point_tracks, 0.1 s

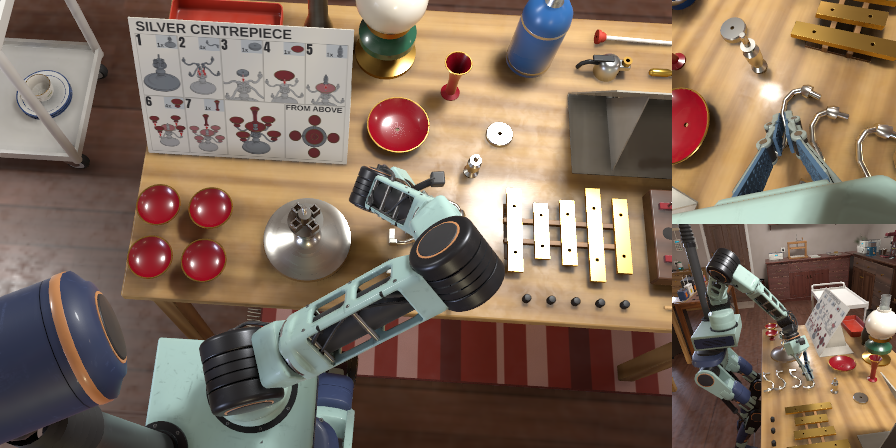R 189 -40 1461, 45 6 89, 51 80 -32, 6. Base. Camera 1381, 1 -35 -94
0: (406.5, 197.9, 1.354)
1: (424.5, 198.3, 1.465)
2: (431.6, 208.4, 1.457)
base: (0.000, 0.000, 0.000)

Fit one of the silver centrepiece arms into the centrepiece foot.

0: (402.2, 200.7, 1.312)
1: (421.1, 200.9, 1.423)
2: (428.5, 211.5, 1.415)
